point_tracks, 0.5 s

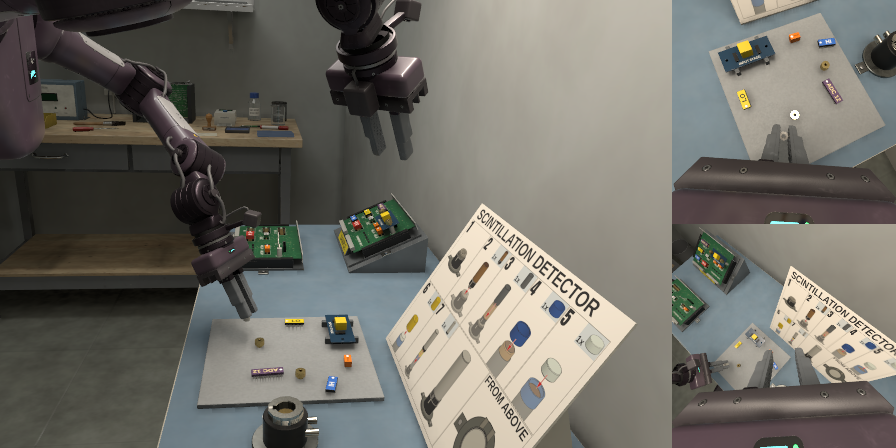R 73 -102 719, 26 71 66, 80 22 -56, 31. L -157 150 967, 40 91 12, -37 28 -89, 10. Base. Camera 1321, 4 -95 -32
0: (370.3, 63.4, 0.640)
1: (374.2, 142.8, 0.733)
2: (407.5, 148.2, 0.705)
10: (217.0, 246.7, 0.952)
11: (241.6, 311.7, 0.953)
12: (250.4, 304.5, 0.980)
base: (0.000, 0.000, 0.000)

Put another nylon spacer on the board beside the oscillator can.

0: (369.9, 63.2, 0.641)
1: (373.9, 142.5, 0.734)
2: (407.0, 147.9, 0.706)
10: (225.8, 208.7, 1.032)
11: (252.4, 266.3, 1.045)
12: (256.1, 262.5, 1.064)
